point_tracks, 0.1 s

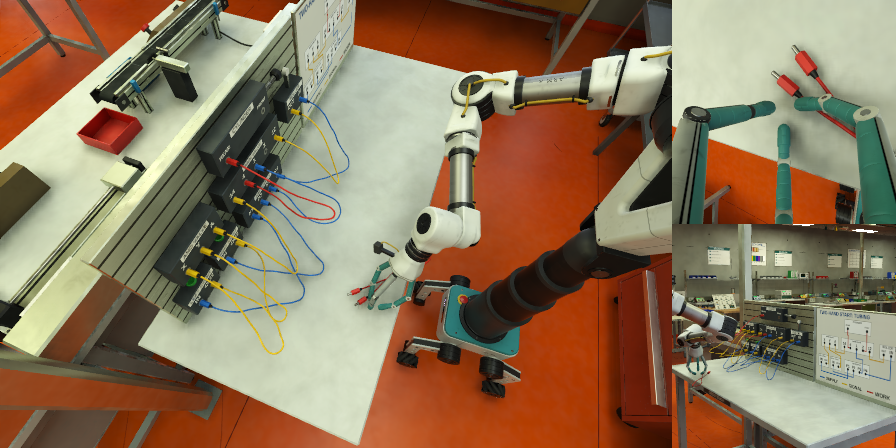R 105 212 895, -39 71 58, 64 -25 73, 25, tips 0 -18 199, 19 9 200, -15 9 199. Base. Camera 899, 2 -49 -87
0: (396.6, 274.5, 0.825)
1: (369.4, 305.7, 0.879)
2: (378.6, 298.6, 0.912)
3: (0.000, -0.018, 0.199)
4: (0.019, 0.009, 0.200)
5: (-0.015, 0.009, 0.199)
base: (0.000, 0.000, 0.000)

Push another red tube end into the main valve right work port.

0: (396.7, 275.4, 0.825)
1: (369.1, 307.5, 0.876)
2: (380.1, 299.1, 0.915)
3: (0.000, -0.024, 0.199)
4: (0.020, 0.019, 0.200)
5: (-0.021, 0.012, 0.199)
